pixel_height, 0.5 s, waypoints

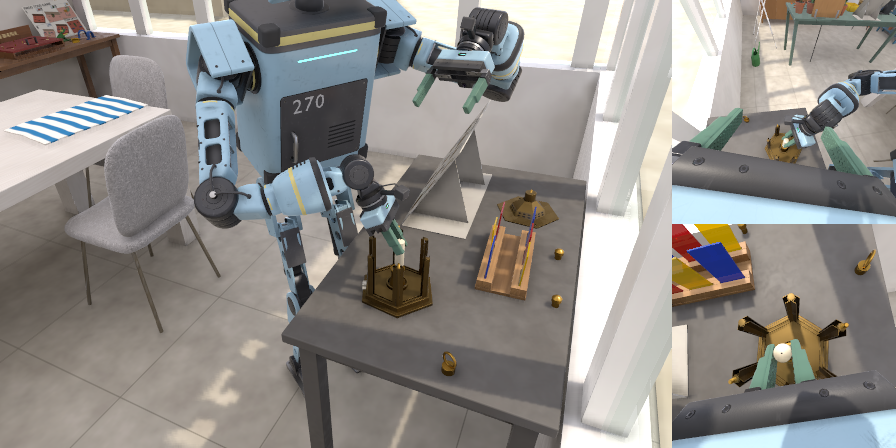R 122 670 914, 47 87 -18, -35 0 -94, 21. L 204 344 962, -53 57 -63, -72 10 69, 110. Base. Camera 806, -2 55 84, 100 4 0

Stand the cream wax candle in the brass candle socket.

R397254113500500500489 L441102461 B500500500
